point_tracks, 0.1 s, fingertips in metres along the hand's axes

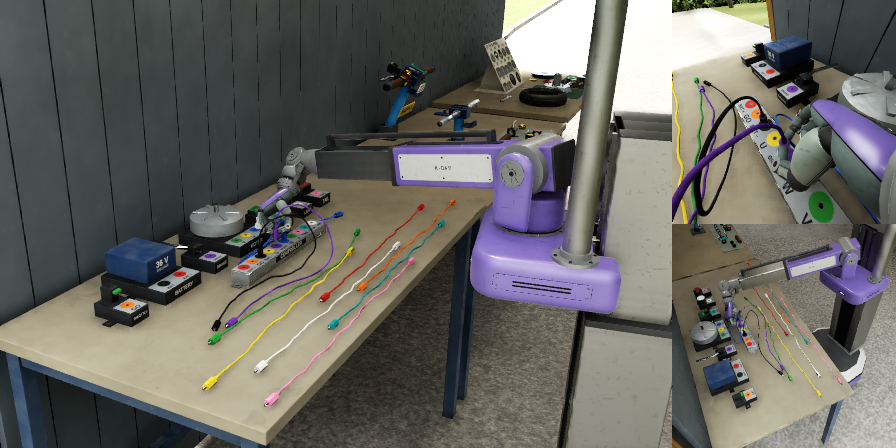R -159 32 1938, 23 94 -27, -97 20 -14, 0, tips 18 36 105, 19 59 104, 7 33 70, -8 29 64, -17 31 57. Base. Camera 805, 1 -93 -37
0: (266.4, 193.4, 1.971)
1: (279.2, 234.1, 1.940)
2: (271.9, 235.5, 1.937)
3 thumb: (0.018, 0.036, 0.105)
4 index: (0.019, 0.059, 0.104)
5 middle: (0.007, 0.033, 0.070)
6 ring: (-0.008, 0.029, 0.064)
7 little: (-0.017, 0.031, 0.057)
base: (0.000, 0.000, 0.000)

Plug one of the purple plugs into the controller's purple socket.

0: (266.7, 193.4, 1.971)
1: (279.3, 234.1, 1.940)
2: (272.0, 235.6, 1.937)
3 thumb: (0.020, 0.057, 0.089)
4 index: (0.024, 0.040, 0.089)
5 middle: (0.007, 0.033, 0.071)
6 ring: (-0.008, 0.029, 0.063)
7 little: (-0.016, 0.031, 0.057)
